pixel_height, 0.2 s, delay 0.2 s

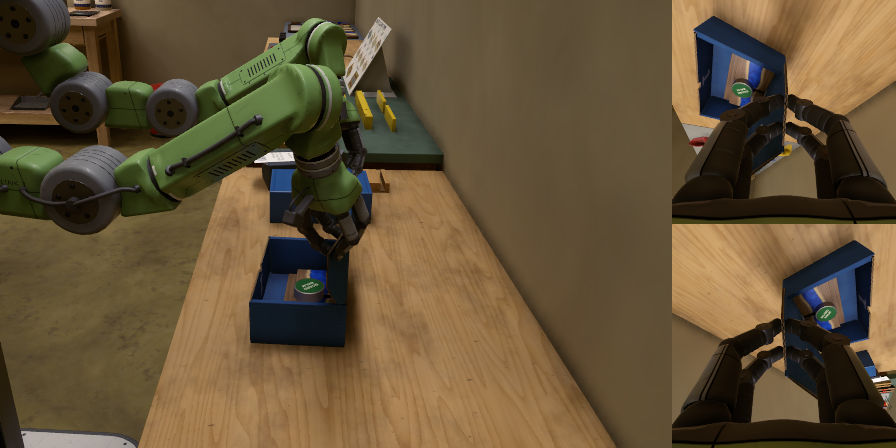R 20 400 802, 21 92 33, -87 2 49, 0, tips 18 -7 146, 18 7 146, -18 8 146, -18 -6 146. L 28 399 1080, 19 92 -34, 90 -2 44, 0, tips 18 7 147, 18 -6 146, -18 -7 147, -18 7 146. Base. Camera 603, 2 42 91, 100 -4 0

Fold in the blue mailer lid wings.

R332240203501535499500t500511495i500485493m500484492r500515493 L336177204499465500500t500488494i500517492m500518491r500485493 B500500500
